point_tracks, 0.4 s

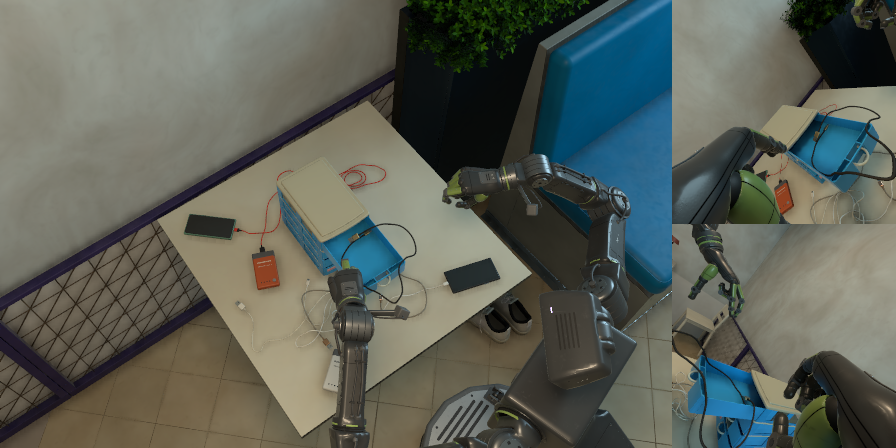R 287 -49 1733, -56 46 69, -82 -22 -52, 8, tips 18 31 106, 18 64 107, 6 43 74, -10 40 66, -21 39 59. L 38 158 1621, -1 26 96, 13 96 -26, 96, tips 15 10 123, 24 -100 126, 6 -105 125, -10 -41 66, -21 -39 60. Base. Camera 1812, -2 -50 -86
0: (483.6, 179.5, 1.650)
1: (453.8, 204.8, 1.740)
2: (445.5, 202.1, 1.725)
3: (0.018, 0.031, 0.106)
4: (0.018, 0.064, 0.107)
5: (0.006, 0.043, 0.074)
6: (-0.010, 0.040, 0.066)
7: (-0.021, 0.039, 0.059)
10: (353.4, 281.0, 1.505)
11: (354.8, 314.9, 1.606)
12: (347.9, 266.2, 1.636)
13: (0.015, 0.010, 0.123)
14: (0.024, -0.100, 0.126)
15: (0.006, -0.105, 0.125)
16: (-0.010, -0.041, 0.066)
17: (-0.021, -0.039, 0.060)
base: (0.000, 0.000, 0.000)

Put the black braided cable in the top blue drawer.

0: (483.8, 179.5, 1.649)
1: (453.9, 204.8, 1.740)
2: (445.6, 202.1, 1.725)
3: (0.018, 0.030, 0.107)
7: (-0.022, 0.039, 0.059)
10: (360.4, 282.6, 1.508)
11: (360.2, 308.1, 1.614)
12: (356.8, 273.4, 1.634)
13: (0.015, -0.012, 0.125)
14: (0.023, -0.086, 0.126)
15: (0.006, -0.084, 0.125)
16: (-0.010, -0.041, 0.065)
17: (-0.021, -0.039, 0.059)
